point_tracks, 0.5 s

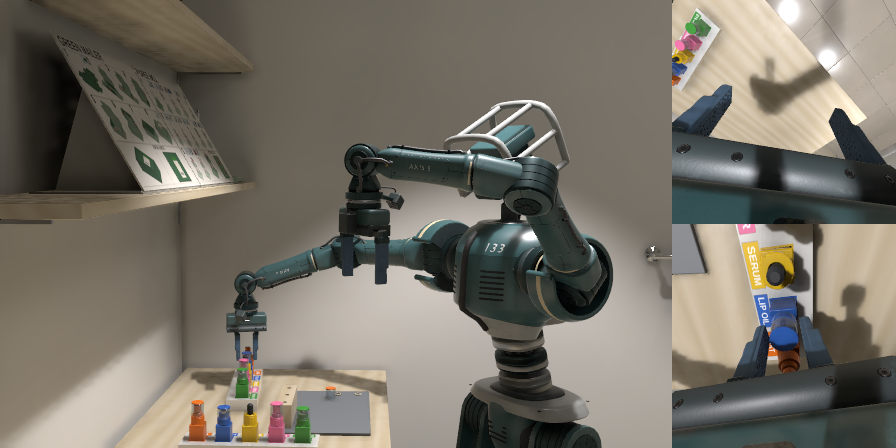R -252 372 2208, 0 100 9, -99 2 -17, 35. L 51 92 1445, 0 100 7, 48 7 -88, 110. Base. Camera 1485, 0 -100 -7
0: (245.2, 312.8, 2.197)
1: (255.5, 354.2, 2.212)
2: (235.8, 355.1, 2.203)
10: (363.0, 207.7, 1.436)
11: (381.3, 277.0, 1.388)
12: (345.5, 268.5, 1.502)
base: (0.000, 0.000, 0.000)

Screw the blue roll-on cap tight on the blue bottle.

0: (245.2, 312.8, 2.197)
1: (253.4, 354.3, 2.211)
2: (237.9, 355.0, 2.204)
10: (363.0, 207.7, 1.436)
11: (381.3, 276.9, 1.388)
12: (345.5, 268.5, 1.502)
